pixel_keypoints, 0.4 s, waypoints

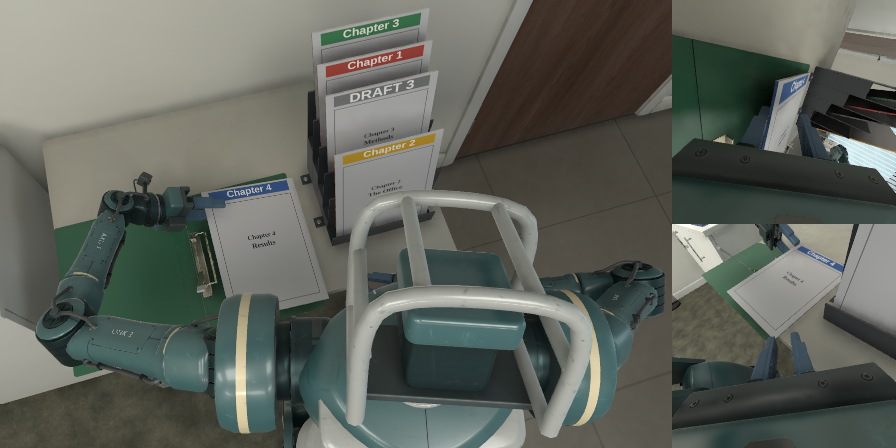R 57 121 1198, -84 -8 53, 31 -87 37, 20. L -262 -32 1279, 80 -2 60, 53 -46 -72, 40. Base. Camera 1235, 5 -37 -93

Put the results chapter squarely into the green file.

R581600499524601500530574500 L322476495379474511365491502 B500500500
